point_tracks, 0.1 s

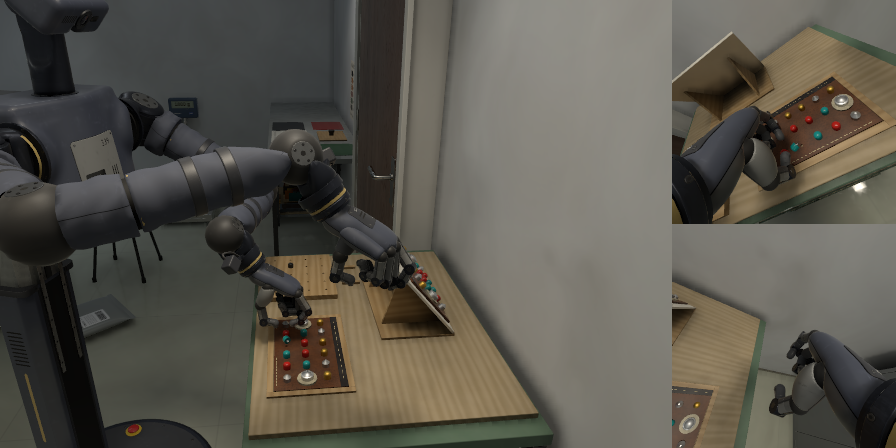R 50 95 733, -1 92 39, 98 9 -18, 28, tips 16 17 107, 16 77 108, 6 43 74, -10 40 66, -21 39 59. L -103 207 1003, 1 96 26, -99 4 -10, 10, tips 17 -29 106, 18 -64 108, 7 -44 74, -10 -40 66, -21 -39 60. Base. Camera 625, 1 -92 -39
0: (372.5, 211.8, 0.687)
1: (352.9, 286.7, 0.738)
2: (385.7, 290.5, 0.729)
3: (0.016, 0.017, 0.107)
4: (0.016, 0.077, 0.108)
5: (0.006, 0.043, 0.074)
6: (-0.010, 0.040, 0.066)
7: (-0.021, 0.039, 0.059)
10: (280.9, 270.5, 0.972)
11: (275.9, 327.6, 1.002)
12: (290.9, 326.6, 1.005)
13: (0.017, -0.029, 0.106)
14: (0.018, -0.064, 0.108)
15: (0.007, -0.044, 0.074)
16: (-0.010, -0.040, 0.066)
17: (-0.021, -0.039, 0.060)
base: (0.000, 0.000, 0.000)

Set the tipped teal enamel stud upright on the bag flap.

0: (372.5, 211.9, 0.687)
1: (352.8, 286.7, 0.738)
2: (385.7, 290.5, 0.729)
3: (0.016, 0.017, 0.106)
7: (-0.021, 0.039, 0.058)
10: (279.7, 271.9, 0.967)
11: (275.6, 330.1, 0.994)
12: (290.7, 328.2, 1.000)
14: (0.018, -0.065, 0.108)
